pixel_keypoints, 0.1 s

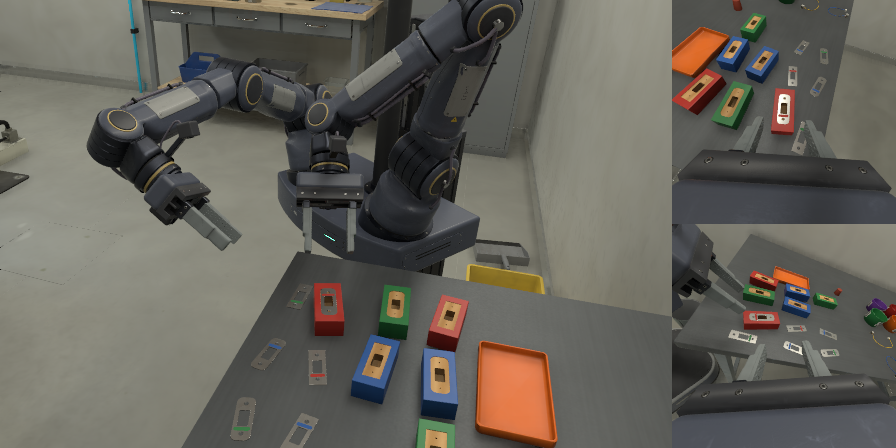R -163 20 841, 75 67 1, -10 13 -99, 50. L -11 36 923, 0 96 -29, -100 -2 -7, 58. Camera 578, 5 -87 -49

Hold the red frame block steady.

R331439500397513500384524500 L492406509465505510519507511
